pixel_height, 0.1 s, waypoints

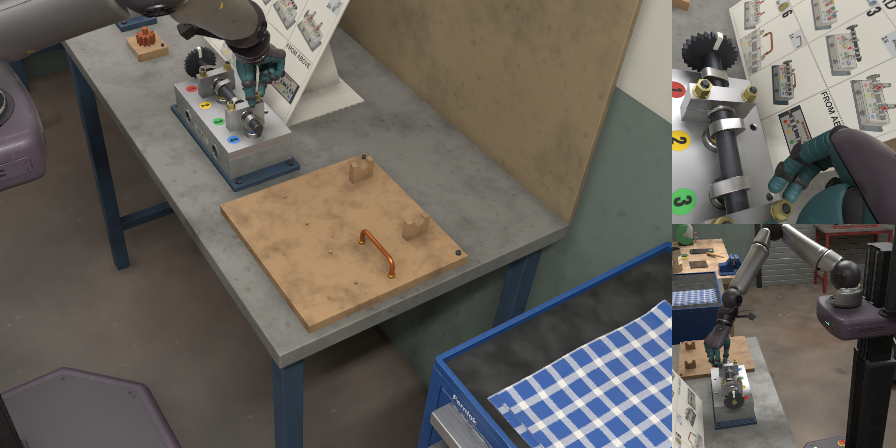R -124 855 1248, 0 100 -2, 17 2 99, 21, tips 14 28 124, 24 65 125, 6 64 125, -10 40 66, -21 39 60. Base. Camera 971, 2 69 73, 100 -3 0

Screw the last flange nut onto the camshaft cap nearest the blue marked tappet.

R256093118502469500501t499500500i500501500m500500500r500500500l500500500 B500500500
